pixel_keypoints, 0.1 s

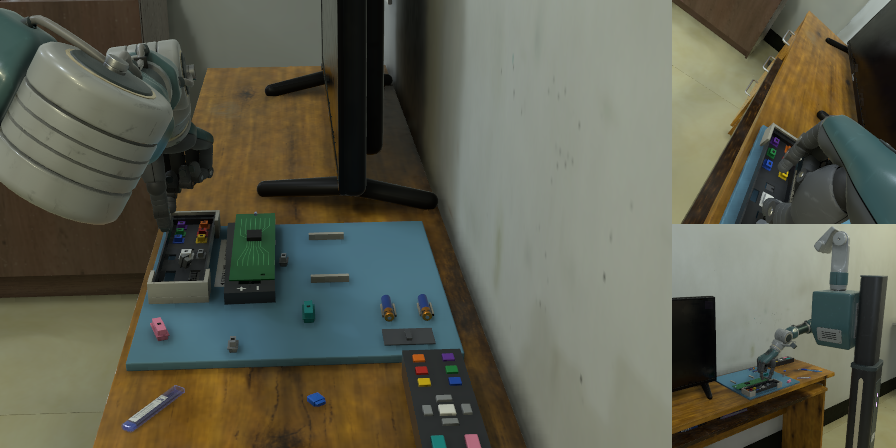R -196 -16 1150, 1 89 45, 1 -45 89, 17, tips 15 24 124, 15 69 126, 6 43 74, -10 40 66, -22 39 60. Base. Camera 516, -1 -92 -39

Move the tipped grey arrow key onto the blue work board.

R339342495333494500340479492t501508499i501493499m500500499r500500499l500500500 B500500500
